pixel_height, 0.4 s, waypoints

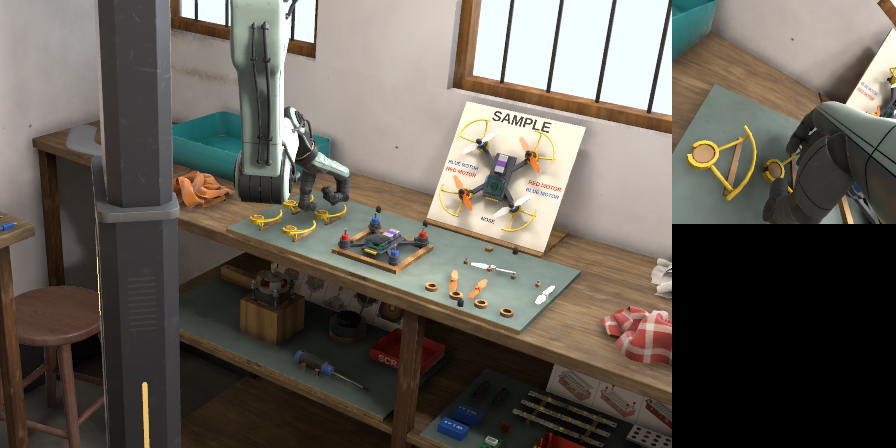R 16 804 1956, 2 100 2, 81 -3 58, 24, tips 22 26 129, 22 86 130, 8 53 89, -13 48 80. Base. Camera 838, 2 40 92, 100 -6 0

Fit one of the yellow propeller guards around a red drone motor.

R321216010500501500501t500500500i500500500m499500500r500500500 B500500500
